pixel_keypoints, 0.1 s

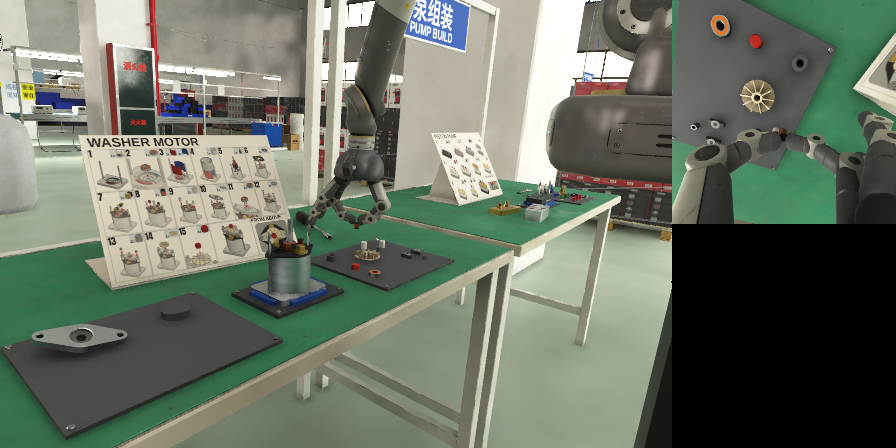R 48 -4 1082, -5 97 25, -92 -14 36, 4, tips 0 -16 158, 30 103 172, 0 12 161, -30 109 169. Base. Camera 328, 5 -97 -24

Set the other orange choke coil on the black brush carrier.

R521389481522467482515466480t500508495i500493504m500486492r500497501 B500500500
